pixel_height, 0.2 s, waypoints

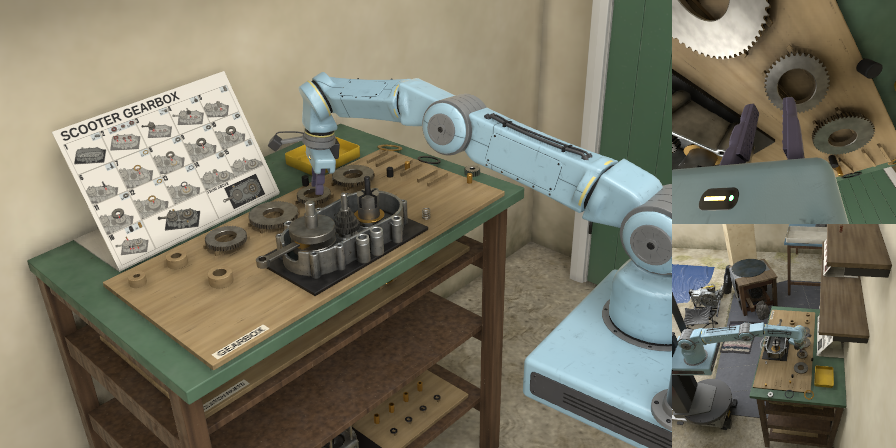R -103 782 1549, -14 99 -3, -22 -1 98, 30. Camera 847, -4 50 87, 100 8 0

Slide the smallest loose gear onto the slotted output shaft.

R315189047500500501500
